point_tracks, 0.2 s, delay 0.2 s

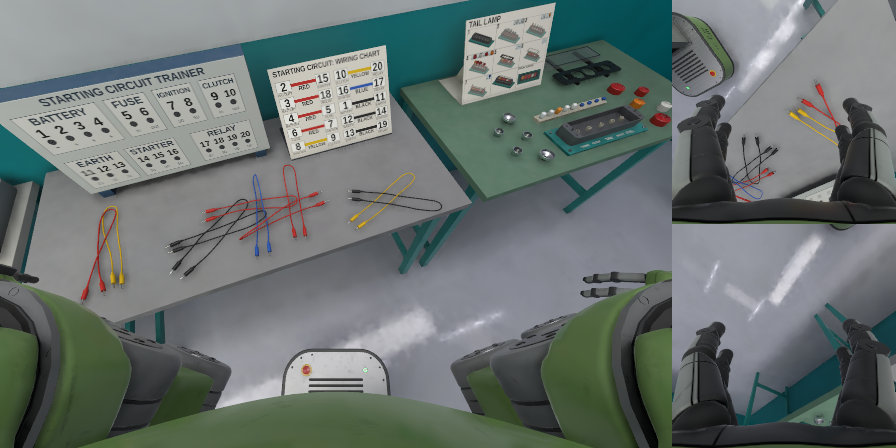R 645 175 612, 3 44 90, -87 -42 24, 126, tips 18 -74 147, 18 74 147, -18 74 147, -18 -74 147. L -645 172 612, 3 44 90, -89 -39 22, 126, tips 18 74 147, 18 -74 147, -18 -74 147, -18 74 147. Base. Head 0 60. Camera 1598, 0 -50 -86
0: (683.9, 289.3, 0.505)
1: (662.3, 318.1, 0.595)
2: (588.5, 285.7, 0.630)
3: (0.018, -0.074, 0.147)
4: (0.018, 0.074, 0.147)
5: (-0.018, 0.074, 0.147)
6: (-0.018, -0.074, 0.147)
10: (-18.7, 288.0, 0.504)
11: (24.2, 285.9, 0.628)
12: (67.4, 315.6, 0.595)
13: (0.018, 0.074, 0.147)
14: (0.018, -0.074, 0.147)
15: (-0.018, -0.074, 0.147)
16: (-0.018, 0.074, 0.147)
base: (0.000, 0.000, 0.000)
head: (0.001, 1.047)

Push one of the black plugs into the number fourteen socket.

0: (680.0, 285.8, 0.506)
1: (659.8, 315.4, 0.596)
2: (585.8, 283.3, 0.632)
10: (-16.8, 285.7, 0.511)
11: (25.7, 284.4, 0.635)
12: (68.1, 313.6, 0.601)
base: (0.062, 0.063, 0.112)
